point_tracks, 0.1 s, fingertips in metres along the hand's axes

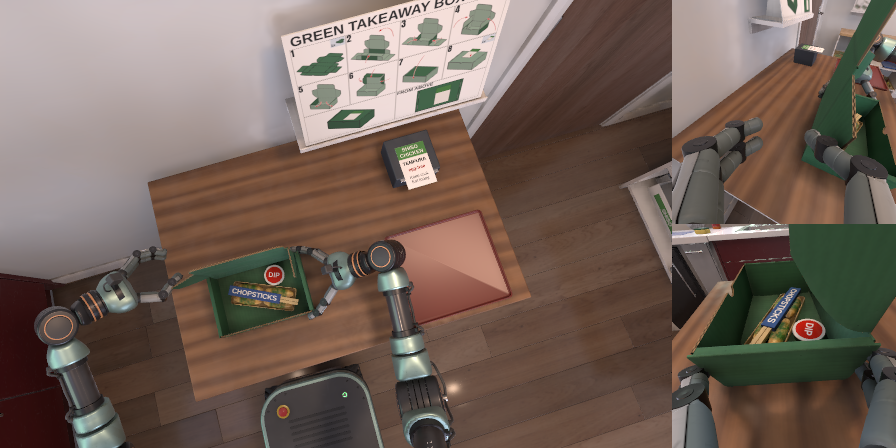R -80 146 1101, -83 32 46, -25 -95 20, 126, tips 0 -82 141, 12 85 139, -12 83 141. L -377 96 993, 70 -43 58, 62 76 -19, 45, tips 0 32 146, 12 -31 147, -12 -31 147. Base. Camera 1147, 0 -21 -98
0: (343.1, 268.4, 1.046)
1: (309.9, 310.7, 1.086)
2: (295.8, 253.5, 1.116)
3 thumb: (0.000, -0.082, 0.141)
4 index: (0.012, 0.085, 0.139)
5 middle: (-0.012, 0.083, 0.141)
10: (113.7, 293.7, 0.923)
11: (174.7, 277.4, 0.986)
12: (158.6, 254.6, 0.999)
13 thumb: (0.000, 0.032, 0.146)
14 index: (0.012, -0.031, 0.147)
15 middle: (-0.012, -0.031, 0.147)
base: (0.000, 0.000, 0.000)

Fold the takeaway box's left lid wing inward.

0: (343.1, 268.5, 1.046)
1: (309.8, 310.7, 1.086)
2: (295.8, 253.4, 1.116)
3 thumb: (0.000, -0.069, 0.147)
4 index: (0.012, 0.074, 0.145)
5 middle: (-0.012, 0.073, 0.145)
10: (115.8, 302.3, 0.921)
11: (176.9, 286.0, 0.984)
12: (161.1, 262.8, 0.996)
